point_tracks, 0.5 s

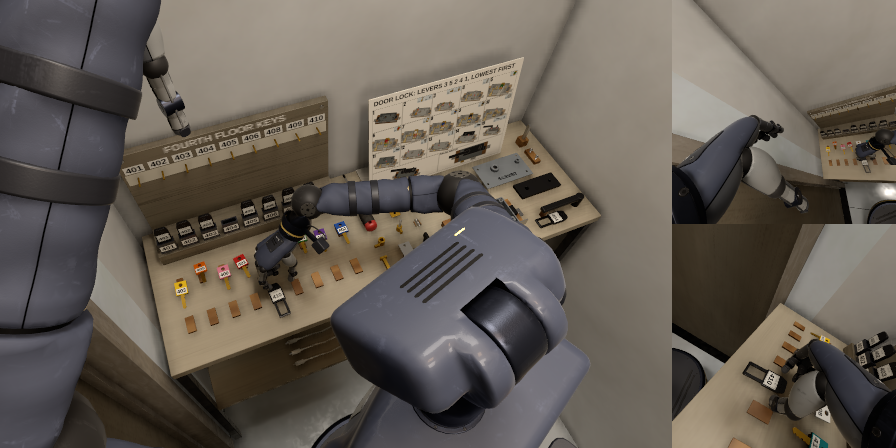R -131 133 1112, 8 68 73, -90 35 -24, 23, tips 15 20 125, 15 73 125, 6 43 74, -10 40 66, -21 39 60. L -178 -121 435, -1 55 84, 73 58 -37, 96, tips 15 12 123, 21 -106 124, 4 -106 125, -13 -107 122, -28 -104 102. Base. Camera 1061, 1 -55 -84
0: (269.5, 247.1, 1.024)
1: (287.2, 276.9, 1.117)
2: (269.8, 284.0, 1.106)
3: (0.015, 0.020, 0.125)
4: (0.015, 0.073, 0.125)
5: (0.006, 0.043, 0.074)
6: (-0.010, 0.040, 0.066)
7: (-0.021, 0.039, 0.060)
10: (81.4, -44.4, 0.335)
11: (177.6, 121.4, 0.414)
12: (103.6, 60.6, 0.457)
13: (0.015, 0.012, 0.123)
14: (0.021, -0.106, 0.124)
15: (0.004, -0.106, 0.125)
16: (-0.013, -0.107, 0.122)
17: (-0.028, -0.104, 0.102)
base: (0.000, 0.000, 0.000)

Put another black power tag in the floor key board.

0: (268.8, 248.4, 1.027)
1: (287.4, 280.3, 1.114)
2: (270.1, 287.4, 1.104)
4: (0.014, 0.073, 0.125)
5: (0.006, 0.044, 0.074)
10: (81.9, -44.4, 0.334)
11: (178.1, 121.4, 0.414)
12: (104.1, 60.6, 0.456)
